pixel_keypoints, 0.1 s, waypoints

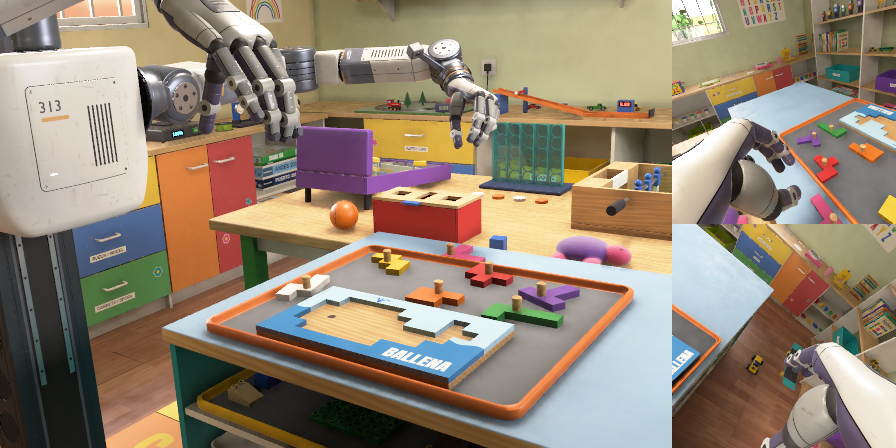R -90 -100 737, 6 96 26, 80 11 -59, 96, tips 15 -12 123, 21 106 124, 4 106 125, -13 107 122, -28 104 102. L 240 -156 1347, -17 96 -24, -60 9 79, 22, tips 15 -28 125, 24 -66 125, 7 -65 125, -10 -40 66, -22 -39 60. Camera 431, -6 -96 -26

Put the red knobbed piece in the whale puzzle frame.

R400166500 L639314494621408498640402494t500500501i500500500m500500500r500500500l500500500
